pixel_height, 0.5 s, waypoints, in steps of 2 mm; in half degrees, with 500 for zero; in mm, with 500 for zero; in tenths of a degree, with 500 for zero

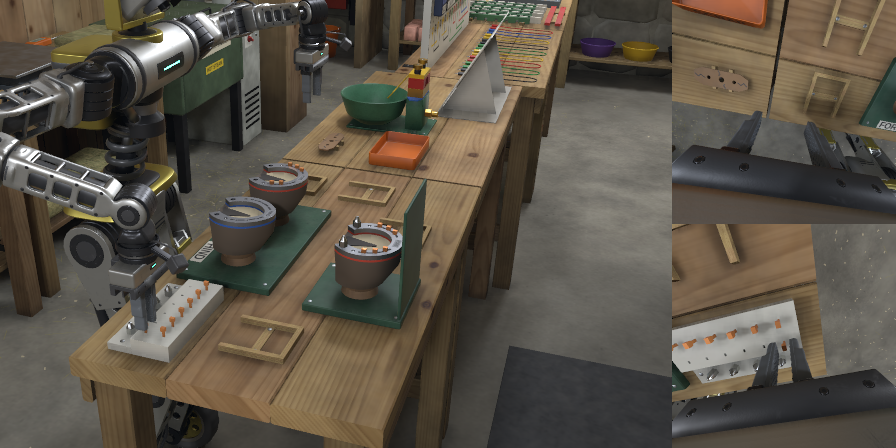R -306 733 1105, 0 100 0, -32 0 -95, 17. L -49 590 1931, 0 100 0, -34 0 -94, 60. Base. Camera 1653, 1 44 90, 100 -2 0

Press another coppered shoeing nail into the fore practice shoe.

R145320458500500500483 L311093532 B500500500
